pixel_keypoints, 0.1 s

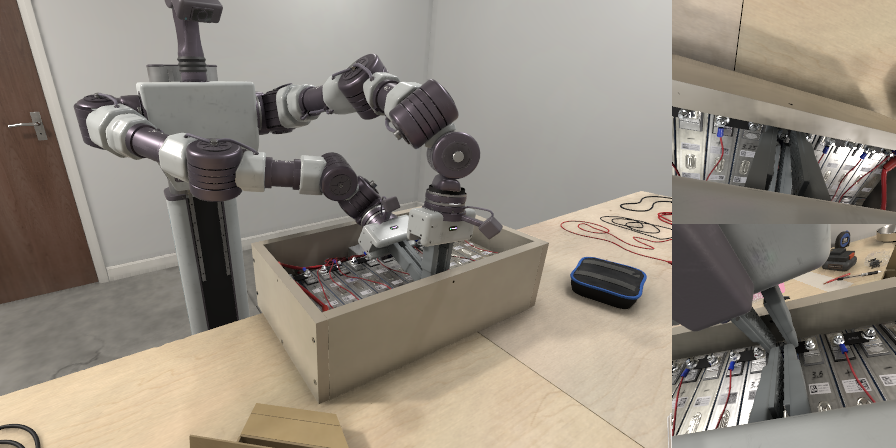R 159 101 637, 49 68 -54, -84 21 -50, 4. L 166 109 629, -6 96 27, -85 9 -51, 17. Camera 443, -1 -93 -38

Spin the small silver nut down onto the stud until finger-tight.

R550513501592582500584587504 L601492504585595505598589501
